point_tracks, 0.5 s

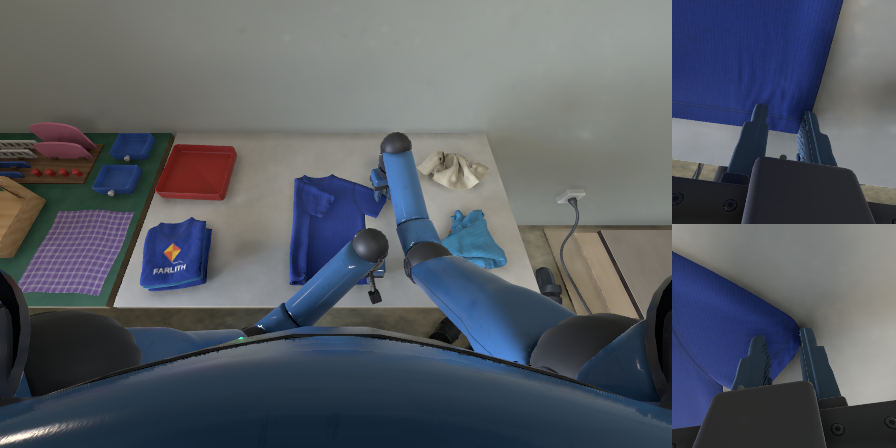R 155 -94 910, 0 47 88, 97 -22 12, 28. L 73 151 781, 0 47 88, 100 1 -1, 28. Base. Camera 784, 0 -47 -88
0: (388.0, 171.5, 0.805)
1: (375.0, 196.1, 0.908)
2: (388.7, 193.1, 0.913)
10: (365.0, 261.7, 0.675)
11: (369.4, 276.5, 0.781)
12: (352.5, 276.3, 0.781)
base: (0.000, 0.000, 0.000)

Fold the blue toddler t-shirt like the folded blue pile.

0: (387.8, 173.6, 0.813)
1: (374.8, 197.8, 0.916)
2: (388.5, 194.7, 0.922)
10: (365.3, 263.1, 0.683)
11: (369.6, 277.5, 0.789)
12: (352.8, 277.4, 0.789)
